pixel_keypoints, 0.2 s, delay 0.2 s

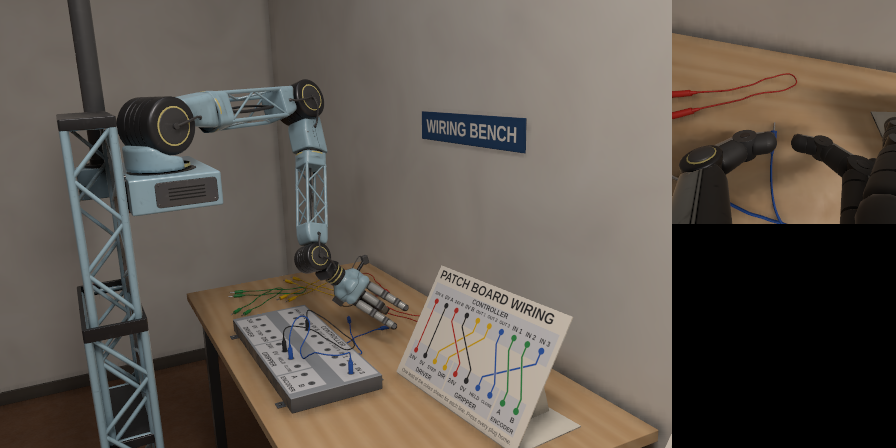R 138 257 1818, 74 58 34, 38 7 -92, 17, tips 0 -21 158, 30 125 157, 0 19 160, -30 123 159. Base. Camera 765, -5 -97 -24

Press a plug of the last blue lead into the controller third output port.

R516611505543640502547644507t500499500i500499500m500500500r500502498 B500500500
